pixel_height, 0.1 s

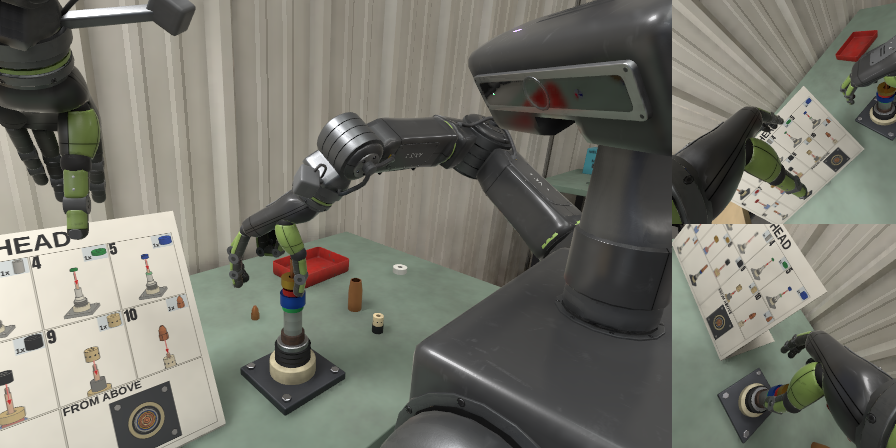R -86 254 517, -1 100 0, -96 -1 29, 75, tips 16 2 124, 24 92 126, 6 92 125, -10 41 66, -21 39 60. L -239 111 375, -1 100 1, 42 2 -91, 96, tips 15 12 123, 21 -106 124, 4 -106 125, -13 -107 122, -28 -104 102. Base. Camera 429, 1 30 95, 100 -3 0

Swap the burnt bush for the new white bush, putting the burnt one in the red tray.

R280279175500500500501t499500500i500500500m500500500r500500500l500500500 L085206318 B500500500
